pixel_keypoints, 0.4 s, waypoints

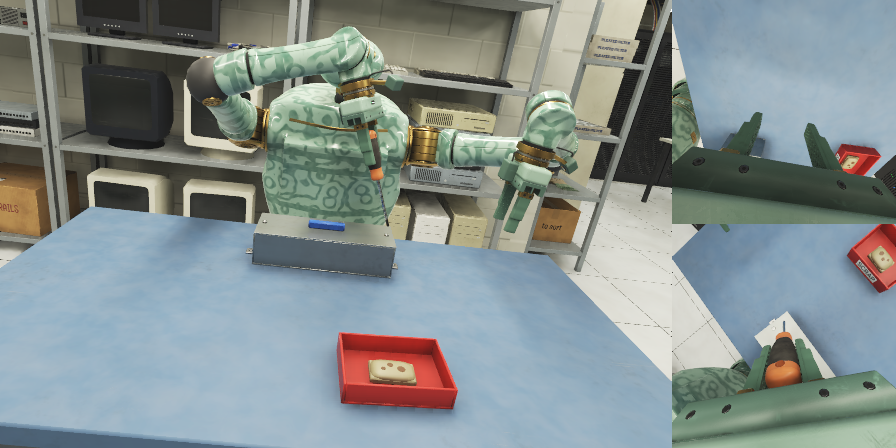R 76 -136 953, 23 94 23, -41 31 -86, 31. L 336 -9 924, -26 89 37, -3 37 -93, 60. Base. Camera 463, 12 -92 -36

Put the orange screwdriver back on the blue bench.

R484323495514402475512404501 L653366495618452492610435493 B500500500
